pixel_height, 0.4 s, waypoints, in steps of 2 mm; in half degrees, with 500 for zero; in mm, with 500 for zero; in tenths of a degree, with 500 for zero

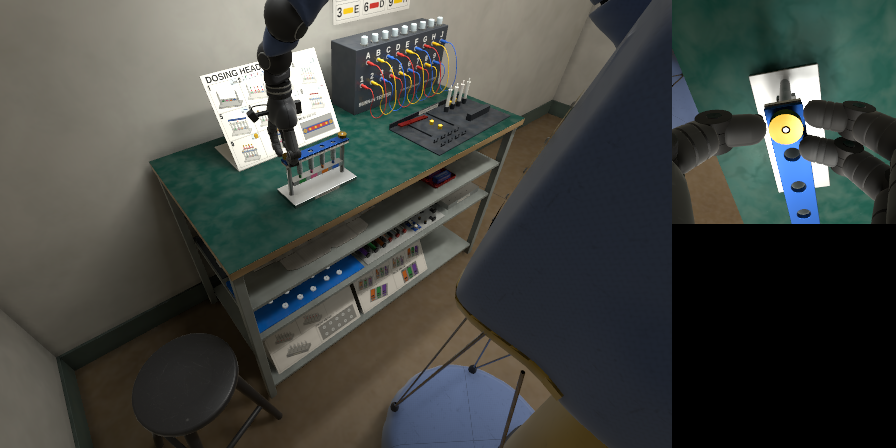R -134 533 828, 1 100 0, -41 0 91, 26, tips 0 -25 158, 15 23 160, -15 23 160. Base. Camera 1474, 0 68 73, 100 1 0

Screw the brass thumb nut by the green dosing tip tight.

R287157471500495500499t500499500i500499500m500500500 B500500500
